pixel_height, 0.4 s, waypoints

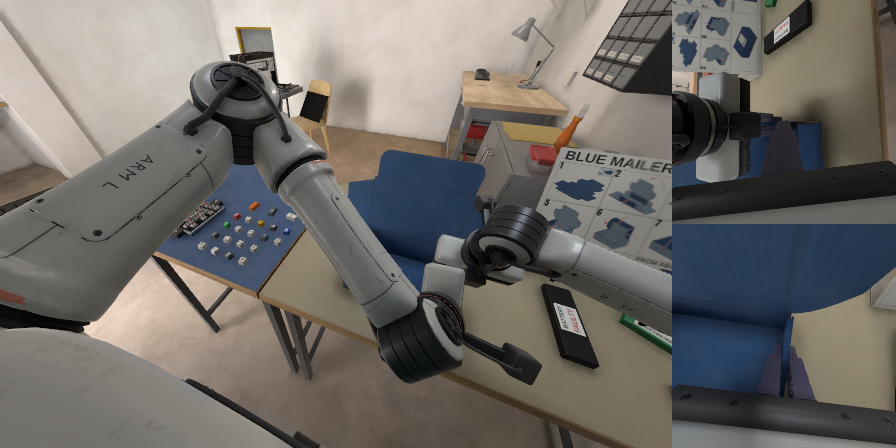R 268 440 308, 15 91 39, 93 0 -37, 9. L 226 387 227, 57 62 54, -14 72 -68, 0. Base. Camera 474, 0 67 74, 100 0 0

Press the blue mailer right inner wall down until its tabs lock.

R447280015499500500499 L446300064498500503500 B500500500
